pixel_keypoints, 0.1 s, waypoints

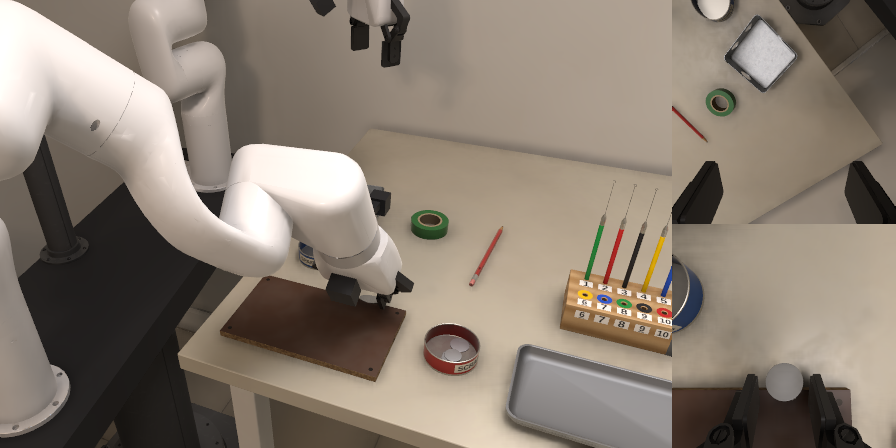R 43 89 820, 19 48 86, 93 20 -32, 39. L 62 -279 956, 0 84 54, -46 -48 75, 89. Camera 566, -1 -83 -55

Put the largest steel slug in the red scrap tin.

R518532509513582508552597508 L540130500
